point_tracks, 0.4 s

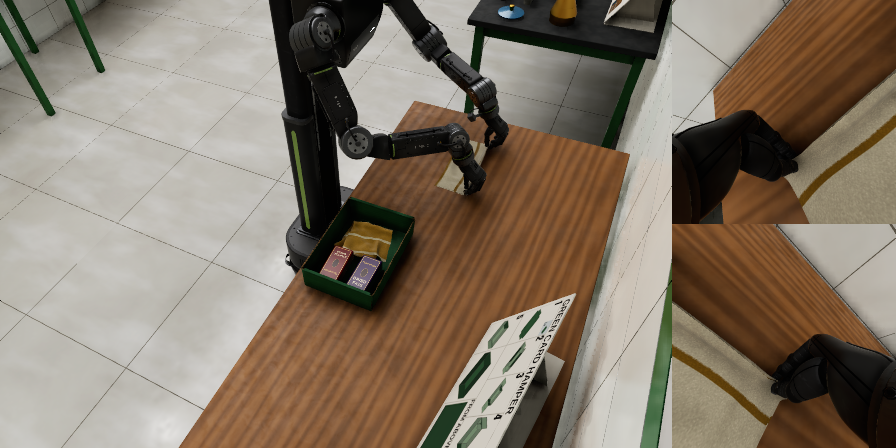R 420 -116 1731, -10 59 80, 87 44 -21, 0, tips 12 31 105, 18 42 106, 3 42 106, -10 38 102, -23 40 92. L 520 -263 1852, -11 58 81, -87 -44 20, 0, tips 12 -28 105, 18 -40 105, 4 -40 105, -11 -38 102, -23 -40 91. Base. Camera 2075, -7 -66 -75
0: (480.7, 160.3, 1.634)
1: (465.8, 184.8, 1.733)
2: (471.7, 187.6, 1.729)
3: (0.012, 0.031, 0.105)
4: (0.018, 0.042, 0.106)
5: (0.003, 0.042, 0.106)
6: (-0.010, 0.038, 0.102)
7: (-0.023, 0.040, 0.092)
10: (502.4, 118.4, 1.755)
11: (487.1, 143.4, 1.854)
12: (492.7, 145.8, 1.849)
13: (0.012, -0.028, 0.105)
14: (0.018, -0.040, 0.105)
15: (0.004, -0.040, 0.105)
16: (-0.011, -0.038, 0.102)
17: (-0.023, -0.040, 0.091)
base: (0.000, 0.000, 0.000)

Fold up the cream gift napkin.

0: (481.8, 157.5, 1.624)
1: (462.2, 180.3, 1.727)
2: (479.2, 187.8, 1.714)
3: (0.012, 0.013, 0.104)
4: (0.017, 0.065, 0.105)
5: (0.003, 0.063, 0.105)
6: (-0.011, 0.061, 0.103)
7: (-0.023, 0.066, 0.092)
10: (503.5, 115.3, 1.745)
11: (483.8, 138.9, 1.848)
12: (500.0, 145.6, 1.835)
13: (0.013, -0.013, 0.105)
14: (0.018, -0.065, 0.106)
15: (0.003, -0.065, 0.105)
16: (-0.011, -0.063, 0.104)
17: (-0.023, -0.066, 0.092)
